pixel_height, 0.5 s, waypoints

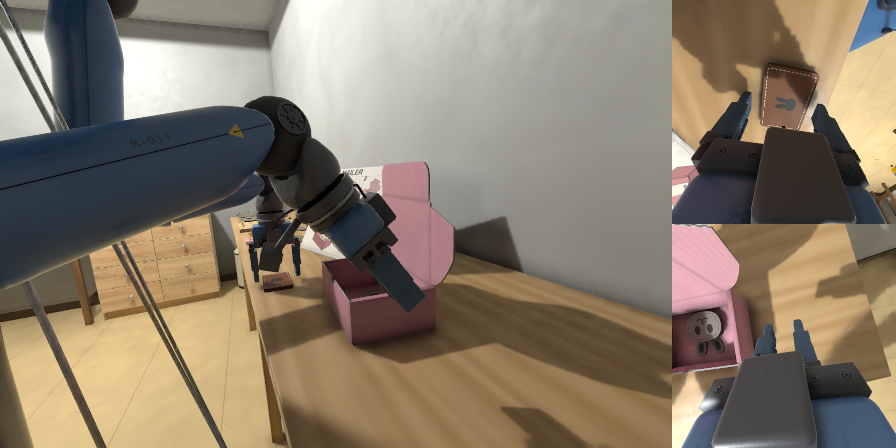R 68 145 335, 57 81 14, 24 0 -97, 28. L -161 238 702, 0 100 0, -96 0 -28, 88. Base. Camera 264, -1 18 98, 100 7 0

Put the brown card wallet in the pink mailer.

R401289119501500500500 L277276014500501500460
